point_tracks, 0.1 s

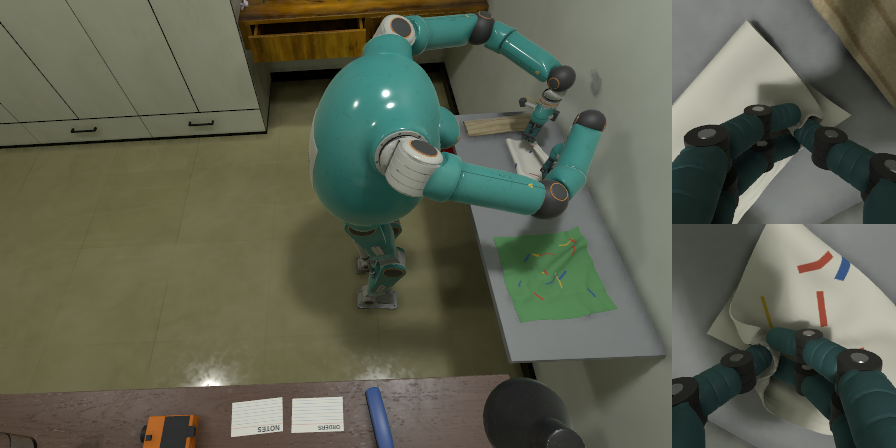R 677 -139 1193, 4 53 84, -72 -57 40, 0, tips 0 -16 144, 12 -3 144, -12 -3 145. L 661 -293 1290, 5 54 84, 68 -63 37, 0, tips 0 15 143, 12 3 144, -12 4 144. Base. Camera 1840, -5 -53 -85
0: (567.8, 152.7, 1.092)
1: (552.7, 180.7, 1.189)
2: (546.7, 177.4, 1.197)
3: (0.000, -0.016, 0.144)
4: (0.012, -0.003, 0.144)
5: (-0.012, -0.003, 0.145)
10: (543.8, 109.2, 1.189)
11: (530.7, 135.5, 1.293)
12: (527.8, 138.7, 1.286)
13: (0.000, 0.015, 0.143)
14: (0.012, 0.003, 0.144)
15: (-0.012, 0.004, 0.144)
base: (0.000, 0.000, 0.000)

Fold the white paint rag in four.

0: (565.6, 153.5, 1.095)
1: (550.7, 181.4, 1.192)
2: (544.7, 178.1, 1.200)
3: (0.000, 0.001, 0.136)
4: (0.012, -0.012, 0.138)
5: (-0.012, -0.016, 0.137)
10: (542.3, 110.1, 1.192)
11: (529.3, 136.3, 1.297)
12: (526.4, 139.5, 1.290)
13: (0.000, 0.000, 0.136)
14: (0.012, 0.012, 0.138)
15: (-0.012, 0.015, 0.138)
